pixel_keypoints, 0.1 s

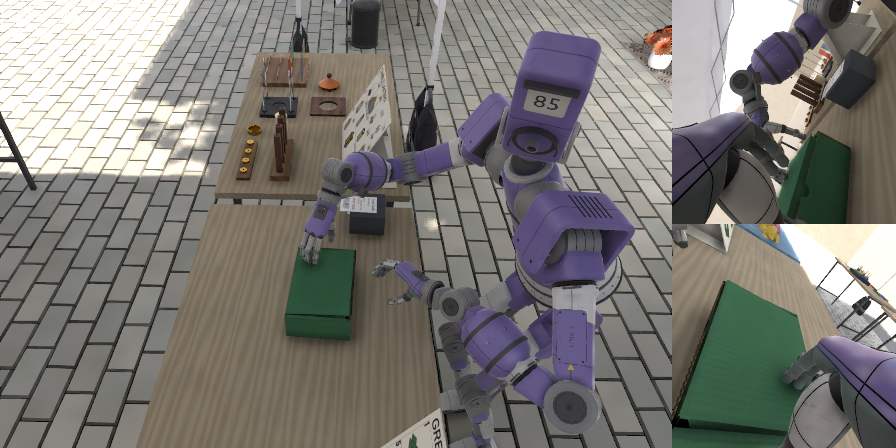R -38 72 1430, -3 76 65, -48 56 -68, 88, tips 15 -5 124, 21 97 126, 4 99 125, -13 99 122. L 129 159 1291, -63 41 66, 29 91 -29, 57, tips 15 -10 124, 21 -83 125, 4 -83 126, -13 -83 122. Base. Camera 1108, 1 -74 -67

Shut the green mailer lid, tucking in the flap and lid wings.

R486484494495516493477549499t500500500i500500499m501497501r500500500 L585568500t500500500i500501500m500500500r500500500 B500500500
